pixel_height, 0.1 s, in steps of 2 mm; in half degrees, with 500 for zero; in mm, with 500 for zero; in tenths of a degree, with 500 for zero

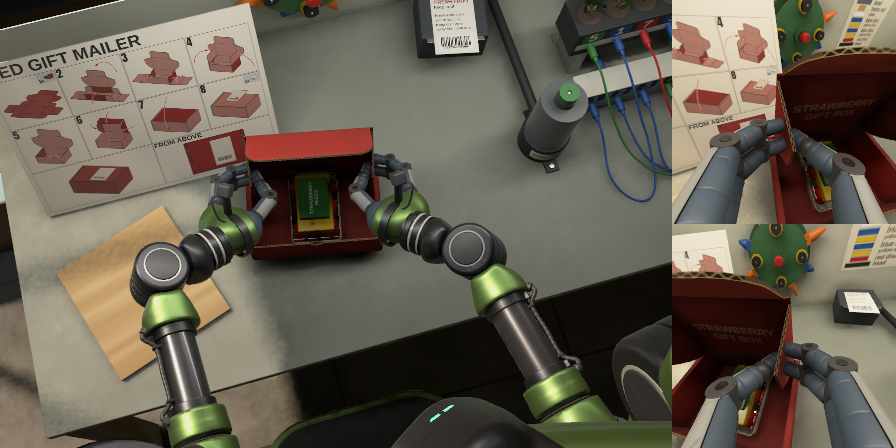R 56 1194 461, -28 48 83, 95 0 32, 0, tips 0 -9 144, 12 7 145, -12 4 145. L -137 1194 446, 15 47 87, 99 0 -17, 0, tips 0 10 144, 12 -7 144, -12 -3 144. Base. Camera 2168, 0 95 30, 100 0 0

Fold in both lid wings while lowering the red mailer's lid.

R368190474513492505500t500523487i500481491m500487494 L255199473514507496500t500479488i500518492m500511495 B500500500
